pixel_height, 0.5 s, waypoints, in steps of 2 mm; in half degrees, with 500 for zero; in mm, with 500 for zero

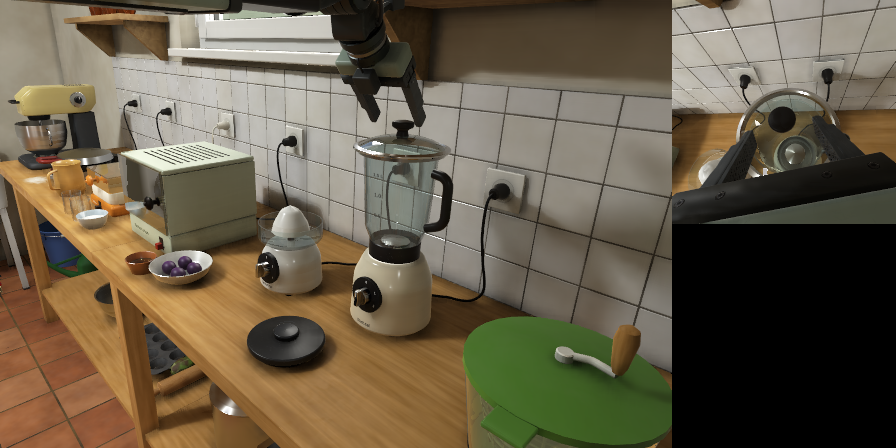R 107 109 824, 39 72 58, 83 -1 -56, 77. Camera 1396, 1 36 93, 100 -2 0

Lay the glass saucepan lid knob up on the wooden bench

R401123634489500508500
